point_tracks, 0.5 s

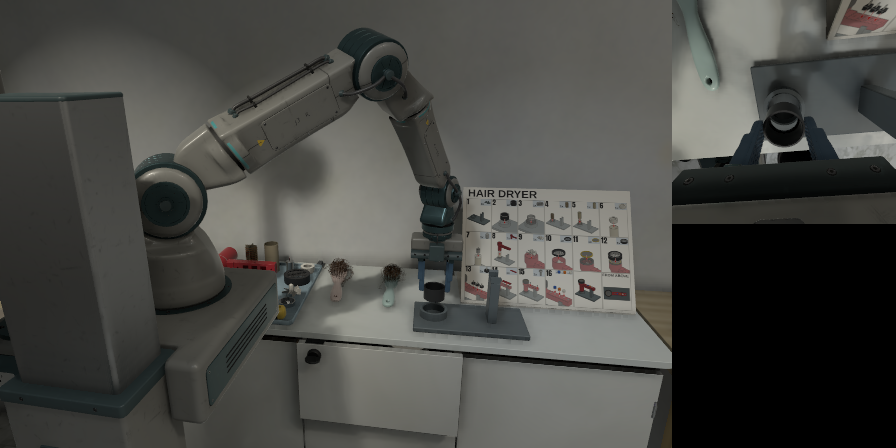R 226 141 1080, 2 95 31, 98 4 -19, 47. Base. Camera 557, -2 -95 -31
0: (436.1, 235.1, 1.043)
1: (418.7, 283.3, 1.086)
2: (448.5, 285.3, 1.074)
base: (0.000, 0.000, 0.000)

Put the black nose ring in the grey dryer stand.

0: (435.6, 241.2, 1.049)
1: (419.8, 289.1, 1.092)
2: (446.8, 290.9, 1.080)
